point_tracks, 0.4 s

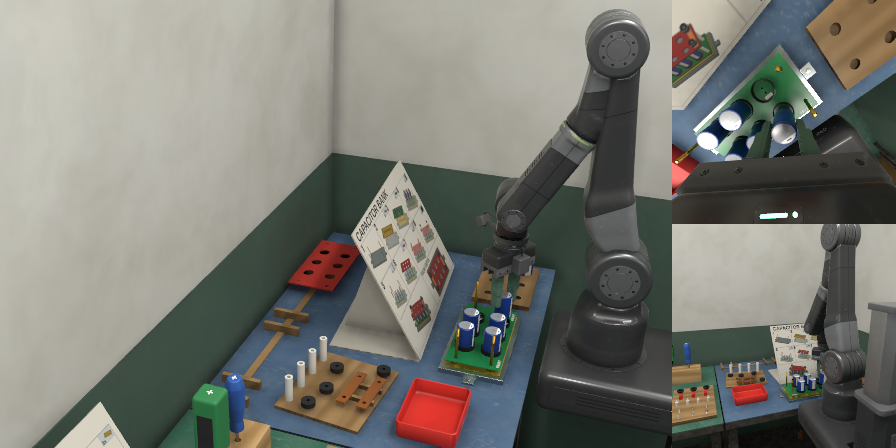R 351 155 1759, -2 90 43, 82 -24 53, 33. Base. Camera 1766, 2 -90 -43
0: (508.9, 245.9, 1.707)
1: (493.6, 300.6, 1.745)
2: (511.7, 293.3, 1.773)
base: (0.000, 0.000, 0.000)

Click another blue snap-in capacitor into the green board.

0: (508.1, 245.6, 1.708)
1: (498.6, 298.0, 1.755)
2: (505.5, 295.2, 1.766)
